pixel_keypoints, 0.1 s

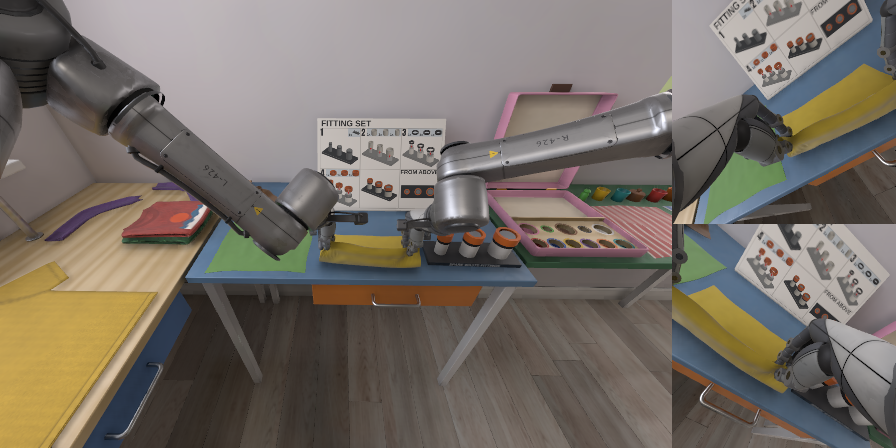R 184 64 609, 0 78 62, 1 -62 78, 0, tips 18 47 133, 26 61 135, 6 59 134, -11 46 60. L -25 53 600, 0 78 62, -1 62 -78, 0, tips 19 -52 131, 29 -61 136, 5 -54 133, -11 -47 60. Base. Head 0 38. Camera 1255, 0 -79 -62

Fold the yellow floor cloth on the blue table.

R583481509573539524571530521t500507498i499495498m500497498r500500500 L488469517490530524489522522t504467478i491524489m500516490r500500500 B500500500
